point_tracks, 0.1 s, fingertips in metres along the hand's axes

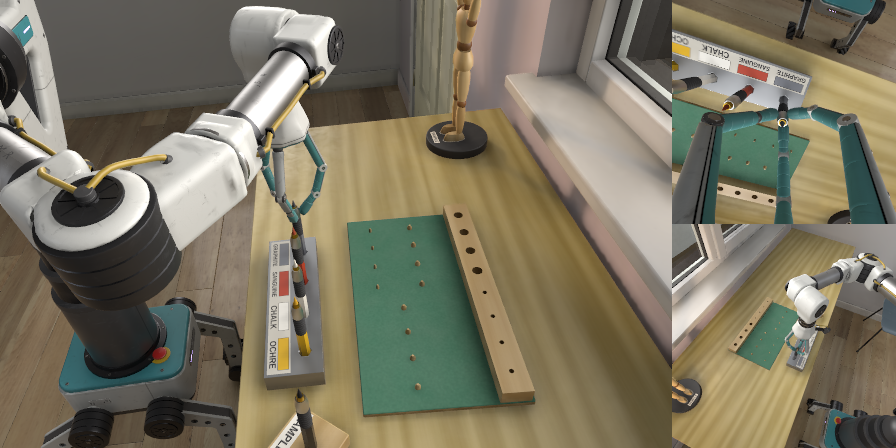R -68 -23 869, 8 76 65, 14 -65 74, 13, tips 0 -15 199, 11 5 199, -10 5 199. Base. Camera 1411, -8 -76 -65
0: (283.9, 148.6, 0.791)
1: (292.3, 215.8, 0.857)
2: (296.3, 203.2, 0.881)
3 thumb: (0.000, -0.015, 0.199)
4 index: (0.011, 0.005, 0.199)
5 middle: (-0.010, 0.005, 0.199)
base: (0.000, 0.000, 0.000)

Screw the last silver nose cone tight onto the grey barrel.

0: (283.9, 148.9, 0.791)
1: (296.9, 215.9, 0.856)
2: (291.7, 203.6, 0.882)
3 thumb: (0.000, -0.017, 0.199)
4 index: (0.012, 0.005, 0.199)
5 middle: (-0.011, 0.006, 0.199)
